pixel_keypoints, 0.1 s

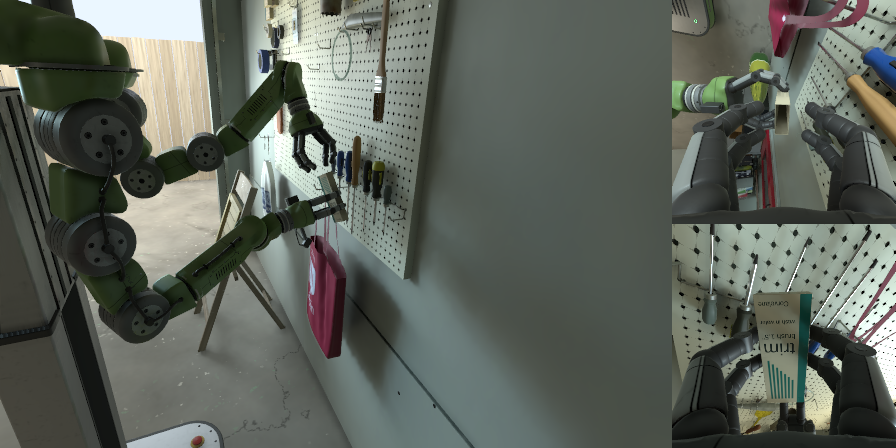R -6 -64 1005, 80 -35 48, -49 7 87, 44, tips 18 -30 146, 18 31 146, -18 31 146, -18 -30 146. L -48 -172 1006, 34 93 11, 80 -35 49, 45, tips 18 31 147, 18 -30 147, -18 -30 147, -18 30 147. Camera 1468, 4 -93 -38

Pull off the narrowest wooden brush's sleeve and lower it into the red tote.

R461488501500465508493468495t500524491i500464486m500465486r500535486 L470348492495404494474414489t500500500i500500500m500500500r500500500
